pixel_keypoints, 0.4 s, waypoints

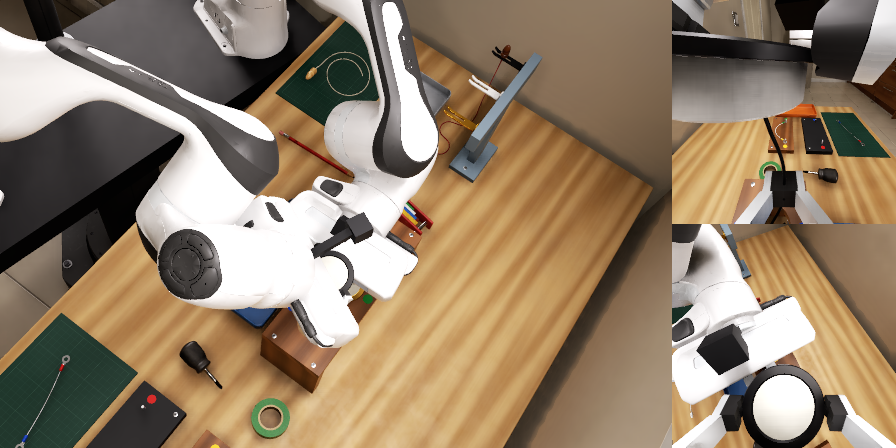R -10 63 952, 47 9 88, 47 82 -33, 64. L -28 86 1046, -56 78 -27, -83 -54 15, 0. Camera 1221, 12 -43 -89

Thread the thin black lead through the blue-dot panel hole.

R426607513463571509489642513 L522503498472598512483609512
